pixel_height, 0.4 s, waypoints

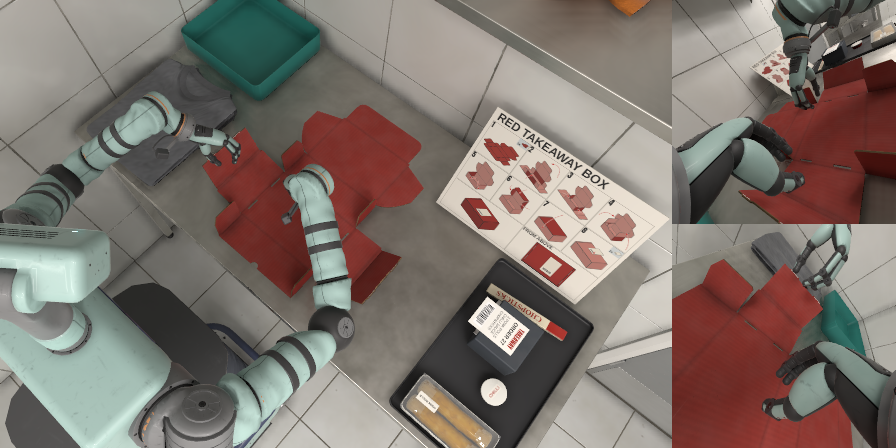R -76 1087 531, 16 98 -7, -55 15 82, 30, tips 13 17 105, 18 60 106, 3 60 105. L -257 1048 620, 21 96 -19, -97 18 -16, 26, tips 13 -20 105, 17 -59 105, 3 -59 105. Base. Camera 1185, 1 92 40, 100 -1 0

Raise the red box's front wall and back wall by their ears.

R315199112504492502487t500507499i500495499m500498500 L224171130521526500501t500500500i500500500m500500500 B500500500
